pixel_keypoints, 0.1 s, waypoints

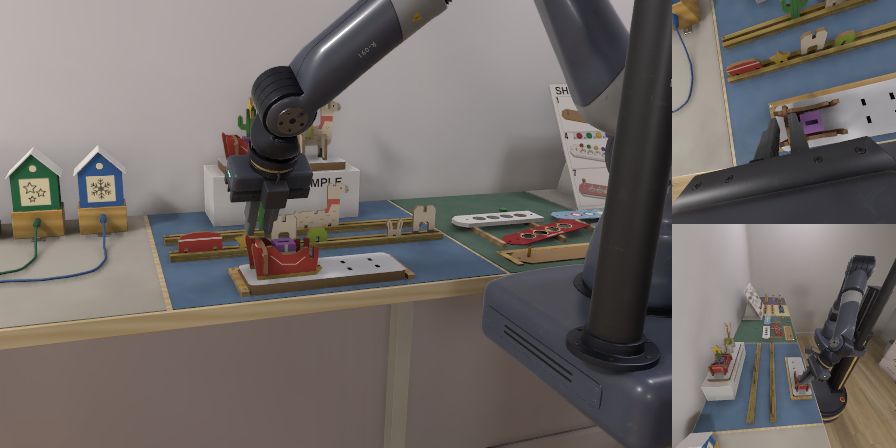R -114 2 977, -22 69 69, 93 -7 37, 16. Base. Camera 371, 3 -96 -28

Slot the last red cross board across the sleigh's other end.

R437406505409494503431493505 B500500501
